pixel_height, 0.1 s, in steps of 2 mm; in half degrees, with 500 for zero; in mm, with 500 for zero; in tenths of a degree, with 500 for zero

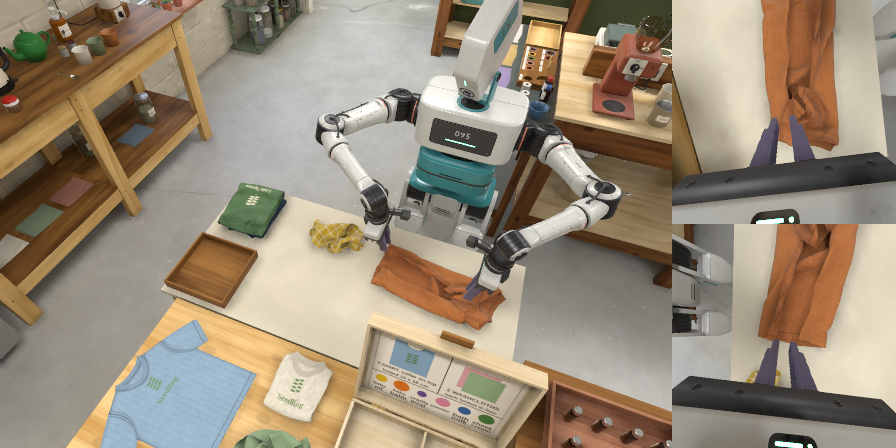R 162 1097 838, 22 97 12, -43 20 -88, 18. L 397 1087 651, -16 98 7, 42 0 91, 20. Base. Camera 2018, 0 76 64, 100 0 0

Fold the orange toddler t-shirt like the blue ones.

R389246457499500503540 L470291461500501499540 B500500500
